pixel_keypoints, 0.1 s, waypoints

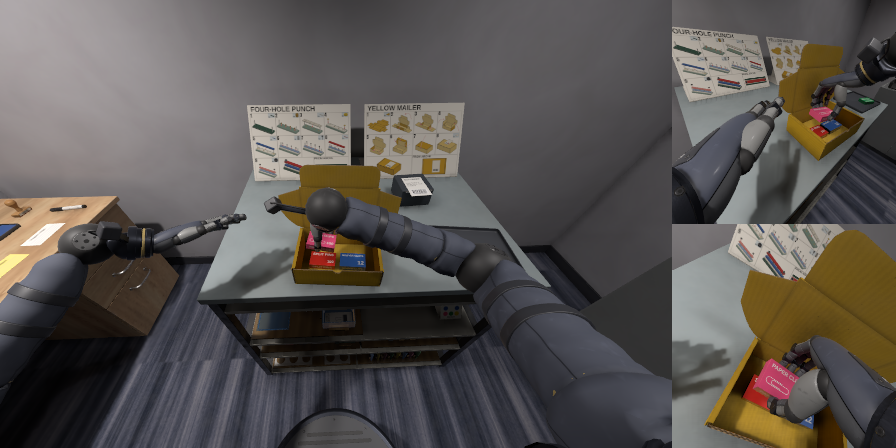R -43 39 597, -11 71 69, 10 -69 72, 43, tips 15 16 124, 21 74 125, 4 74 125, -13 74 122, -28 70 109. L -258 71 522, 70 60 38, -34 75 -56, 29, tips 56 -104 74, 27 -143 97, 4 -154 102, -17 -145 97, -40 -123 85. Base. Head -2 44. Camera 1410, 0 -72 -69

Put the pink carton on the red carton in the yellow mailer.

R482472511482533519484514501t500511499i500493499m500496499r500499500l500501500 L340497500384555504395533497t499500500i500500500m500501500r500500500l500499499 B500500500 E503500
